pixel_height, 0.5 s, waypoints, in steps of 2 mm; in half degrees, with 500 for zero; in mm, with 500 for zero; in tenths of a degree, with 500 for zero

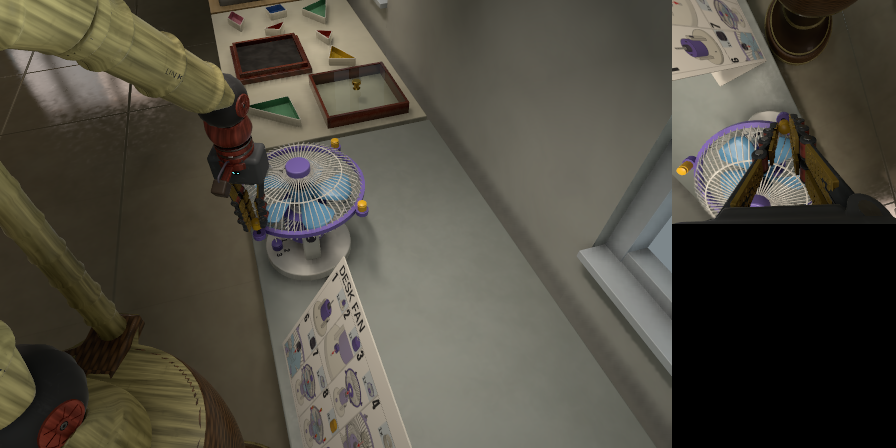R -192 657 607, 0 100 3, -99 0 15, 17. Base. Camera 1684, -3 75 66, 100 5 0

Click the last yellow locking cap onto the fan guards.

R255219510500500500490
